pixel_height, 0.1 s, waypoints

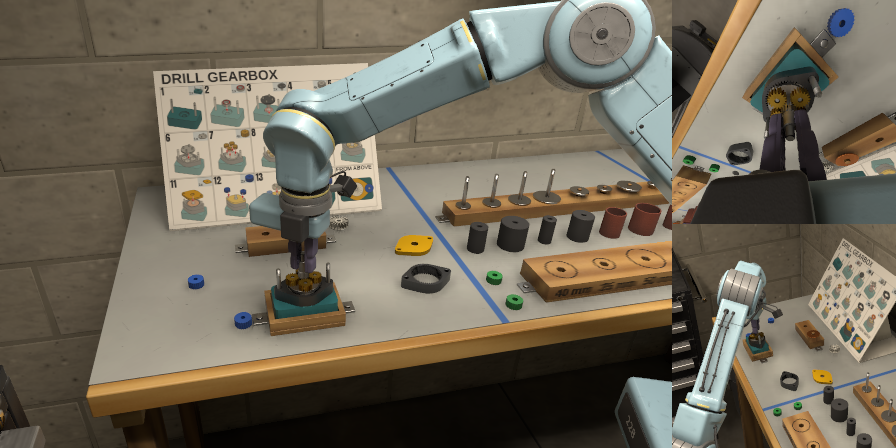R -36 410 601, 0 100 0, -92 0 40, 11. Base. Camera 506, 1 50 87, 100 -1 0

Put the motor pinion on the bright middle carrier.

R306266086500500500490 B500500500
